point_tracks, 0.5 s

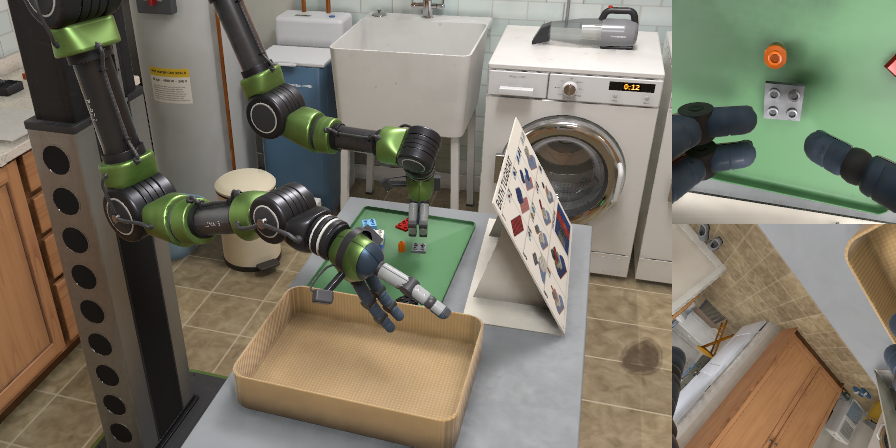R 108 125 1031, 71 69 13, -36 19 91, 126, tips 0 -75 146, 12 74 147, -12 74 147. L 185 13 1641, 3 87 49, 17 -49 86, 26, tips 0 20 126, 12 -23 130, -12 -23 129. Base. Camera 1676, -3 -87 -49
0: (351.9, 253.6, 1.015)
1: (438.1, 308.2, 0.964)
2: (390.1, 317.0, 1.098)
3: (0.000, -0.075, 0.146)
4: (0.012, 0.074, 0.147)
5: (-0.012, 0.074, 0.147)
10: (419.6, 180.0, 1.582)
11: (419.1, 223.7, 1.661)
12: (417.6, 234.0, 1.621)
13: (0.000, 0.020, 0.126)
14: (0.012, -0.023, 0.130)
15: (-0.012, -0.023, 0.129)
base: (0.000, 0.000, 0.000)

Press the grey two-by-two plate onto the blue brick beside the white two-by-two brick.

0: (352.3, 253.8, 1.015)
1: (438.5, 308.4, 0.964)
2: (390.4, 317.3, 1.098)
10: (420.2, 183.6, 1.585)
11: (419.8, 225.2, 1.670)
12: (417.7, 239.2, 1.617)
13: (0.000, 0.030, 0.129)
14: (0.012, -0.030, 0.131)
15: (-0.012, -0.029, 0.131)
